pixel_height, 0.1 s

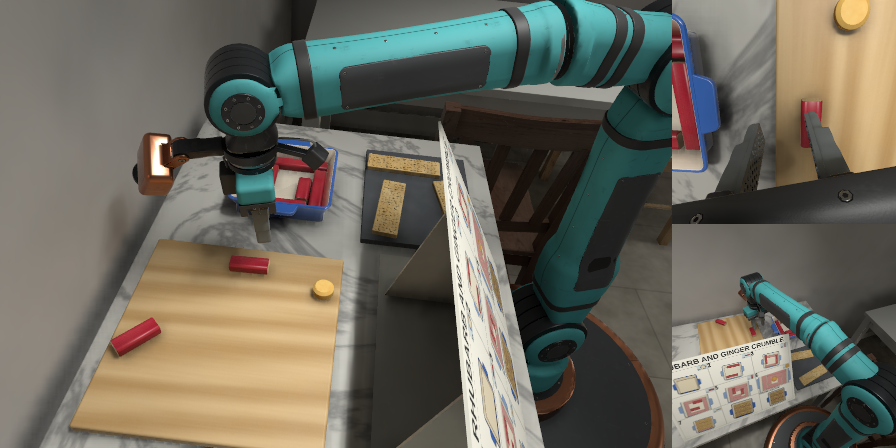R -70 519 531, 7 100 5, 16 4 -99, 38. Base. Camera 606, 5 69 72, 100 -7 0

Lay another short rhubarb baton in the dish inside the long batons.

R259243069497520497500 B500500500
